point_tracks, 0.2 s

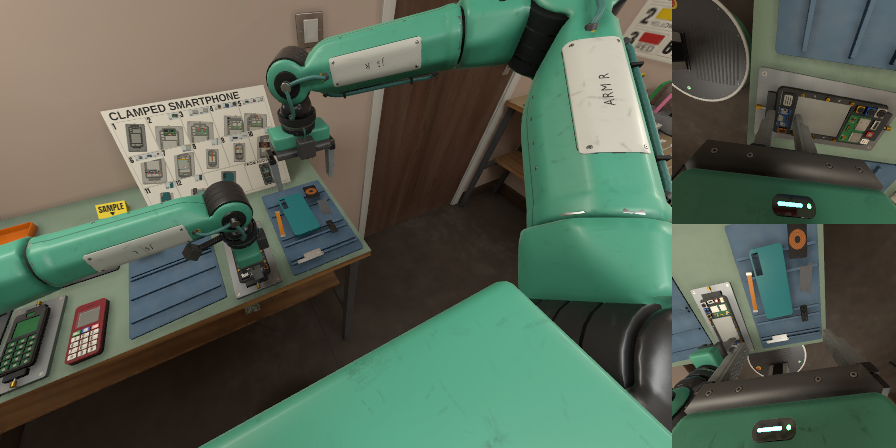R -70 -106 567, 1 66 75, 90 -33 27, 110. L -192 107 601, 0 66 75, -44 -67 60, 27. Base. Camera 552, 0 -66 -75
0: (297.6, 126.3, 0.477)
1: (276.3, 184.6, 0.549)
2: (330.1, 168.8, 0.585)
10: (241.2, 236.2, 0.511)
11: (252.8, 259.9, 0.615)
12: (257.6, 275.2, 0.587)
base: (0.000, 0.000, 0.000)

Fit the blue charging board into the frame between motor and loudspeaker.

0: (297.6, 126.3, 0.477)
1: (276.2, 184.6, 0.549)
2: (330.1, 168.9, 0.585)
10: (240.4, 234.5, 0.507)
11: (252.0, 257.8, 0.612)
12: (257.4, 274.8, 0.581)
